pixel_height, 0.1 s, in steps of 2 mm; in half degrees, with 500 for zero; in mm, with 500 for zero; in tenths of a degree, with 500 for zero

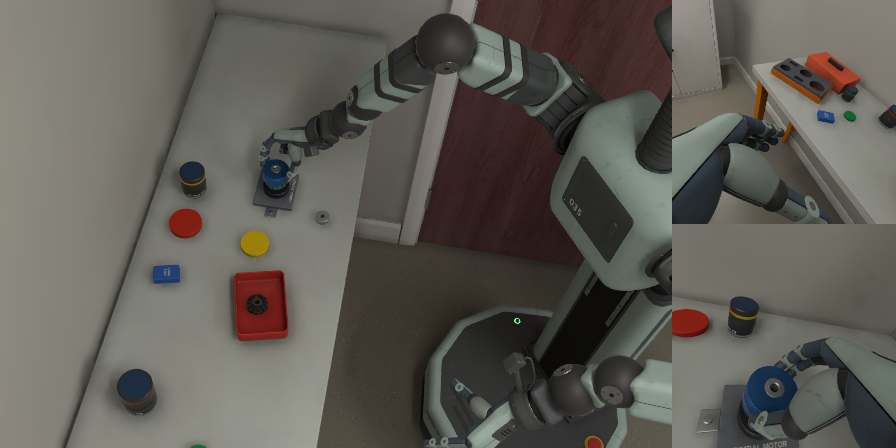R -45 1303 1005, -31 89 -35, -74 0 68, 45, tips 13 8 104, 20 66 105, 5 66 105, -8 36 47. L 227 1177 456, -67 54 51, 39 -34 86, 81, tips 13 10 103, 18 -89 104, 3 -89 105, -11 -90 102. Base. Camera 2233, 5 83 56, 100 -6 0

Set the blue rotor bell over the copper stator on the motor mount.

R275169463500500500485t501515498i499492499m500493499r500500500 L442413528500500500500 B500500500
